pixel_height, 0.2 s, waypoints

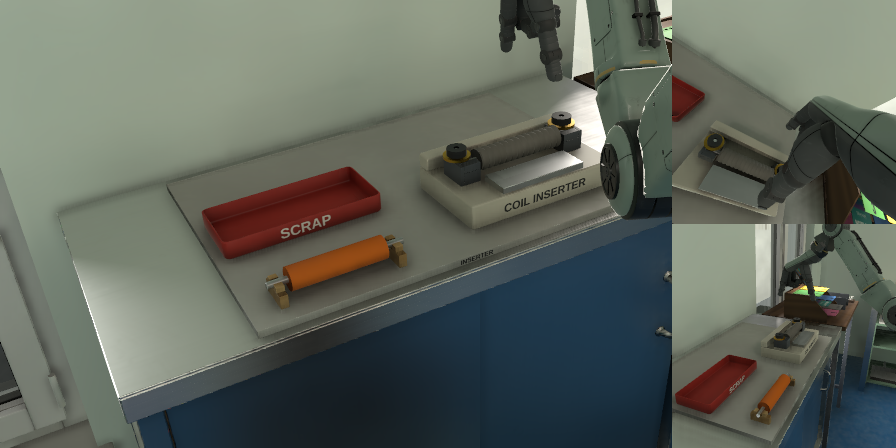R 234 425 1106, 0 100 0, -31 0 95, 81, tips 20 -13 147, 20 121 150, 8 53 95, -13 48 82. Camera 644, -5 52 85, 100 9 0

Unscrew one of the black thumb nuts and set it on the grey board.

R528053219500500500501t500500500i499500500m500499494r500500497
